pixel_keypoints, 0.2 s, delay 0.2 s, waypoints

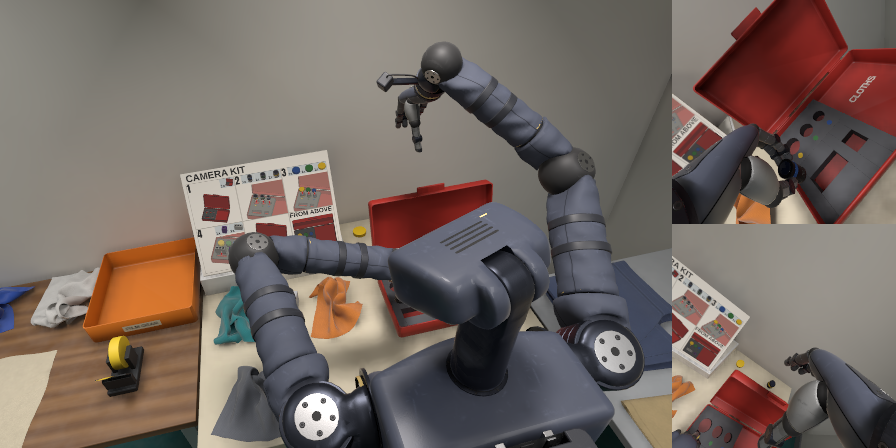R 167 -204 984, 7 76 64, -22 -62 76, 96, tips 15 -12 123, 21 106 124, 4 106 125, -13 107 122, -28 104 102. L 169 170 1131, 6 76 64, -6 64 -76, 20, tips 15 -28 124, 24 -64 125, 6 -63 125, -10 -43 56, -22 -42 51. Base. Camera 977, -7 -76 -64

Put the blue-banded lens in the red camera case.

R574289498 L573534517571589521571577512t501484496i498509497m500508497r500500500l500500500 B500500500
